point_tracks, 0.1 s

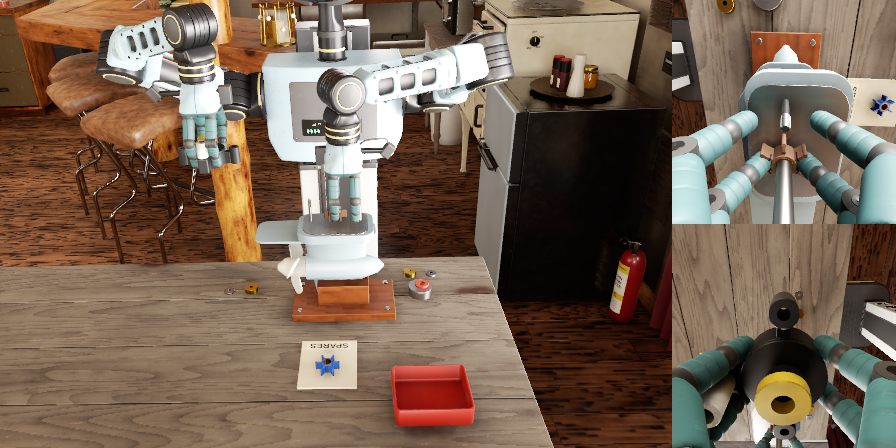R -226 -125 1064, 4 88 48, 2 -48 88, 41, tips 19 -29 131, 19 29 131, -19 28 130, -19 -28 130. L 17 -29 1100, 4 88 48, -1 48 -88, 37, tips 19 27 131, 19 -27 131, -19 -17 133, -19 17 133. Base. Camera 714, -4 -88 -48
0: (198.3, 86.8, 1.007)
1: (204.7, 159.8, 1.038)
2: (211.7, 146.9, 1.091)
3: (0.019, -0.029, 0.131)
4: (0.019, 0.029, 0.131)
5: (-0.019, 0.028, 0.130)
6: (-0.019, -0.028, 0.130)
10: (342.0, 146.4, 1.042)
11: (344.1, 214.7, 1.075)
12: (344.0, 200.5, 1.125)
13: (0.019, 0.027, 0.131)
14: (0.019, -0.027, 0.131)
15: (-0.019, -0.017, 0.133)
16: (-0.019, 0.017, 0.133)
base: (0.000, 0.000, 0.000)

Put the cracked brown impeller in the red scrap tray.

0: (198.4, 86.6, 1.007)
1: (205.6, 157.9, 1.044)
2: (210.9, 148.2, 1.085)
3: (0.019, -0.015, 0.128)
4: (0.022, 0.006, 0.124)
5: (-0.016, 0.005, 0.123)
6: (-0.016, -0.005, 0.123)
10: (341.1, 127.0, 1.026)
11: (343.4, 197.0, 1.058)
12: (343.2, 183.2, 1.109)
13: (0.019, 0.027, 0.132)
14: (0.019, -0.027, 0.132)
15: (-0.019, -0.012, 0.131)
16: (-0.019, 0.011, 0.131)
